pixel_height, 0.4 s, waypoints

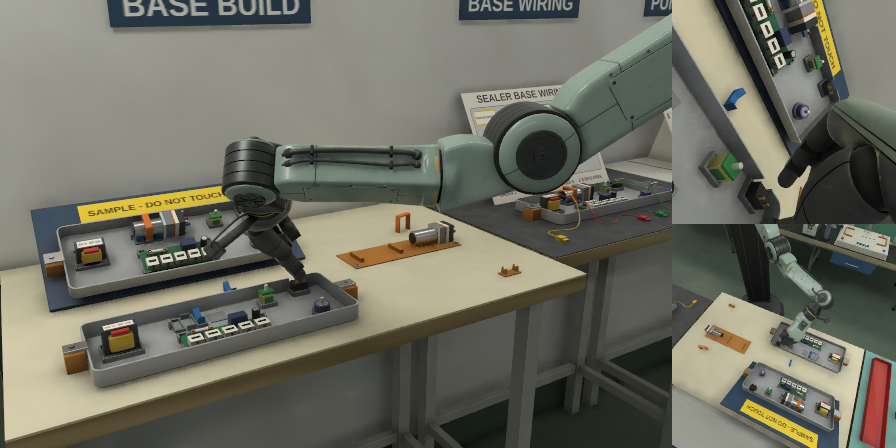R -82 369 913, 44 84 32, -48 -7 87, 19, tips 20 30 148, 20 83 150, 8 52 89, -14 48 80. Base. Camera 439, -1 31 95, 100 2 0

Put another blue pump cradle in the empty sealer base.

R288263071499500501501t500499500i500500500m500500499r500500499 B500500500
